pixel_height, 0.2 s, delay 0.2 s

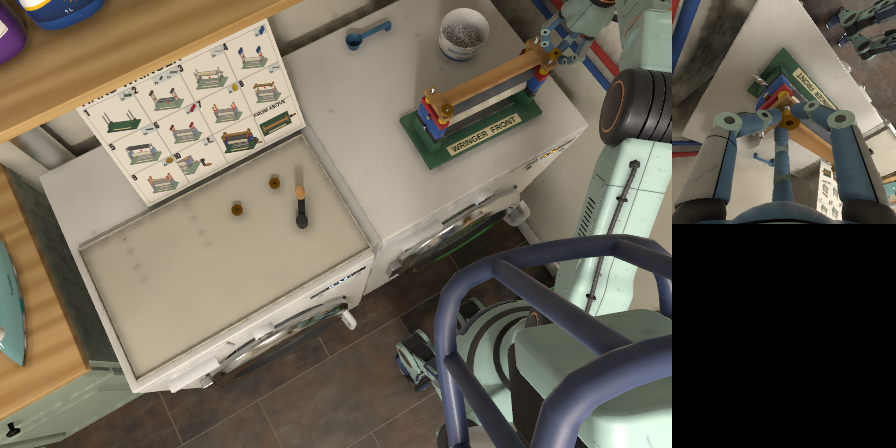R 464 909 652, -11 99 -6, -73 -12 -67, 16, tips 0 -12 143, 18 7 145, -17 6 145. Base. Camera 1125, 0 96 29, 100 0 0

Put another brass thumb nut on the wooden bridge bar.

R556051210500500500485t500502499i483497492m518499491 B500500500
